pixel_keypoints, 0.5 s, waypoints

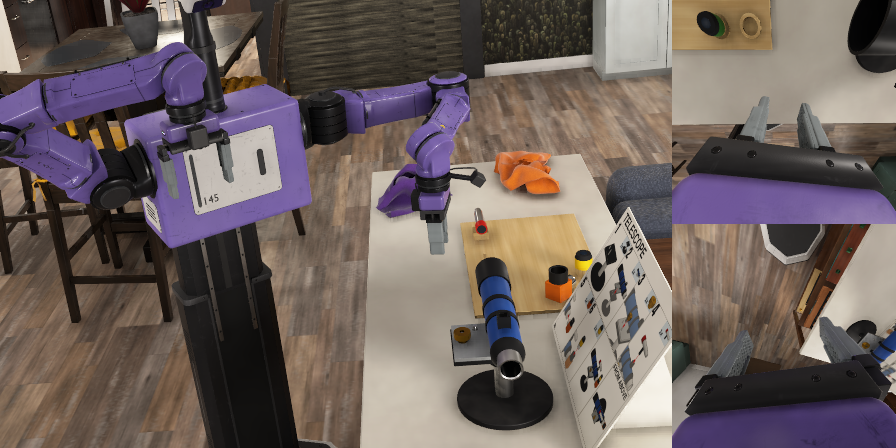R -242 -75 1660, 12 90 43, 88 -29 37, 94. L 210 38 1880, 13 90 41, -24 43 -87, 41. Base. Camera 1064, -12 -90 -43

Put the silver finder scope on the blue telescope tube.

R353343500335450500394424500 L604417586616498586600484582 B500500500
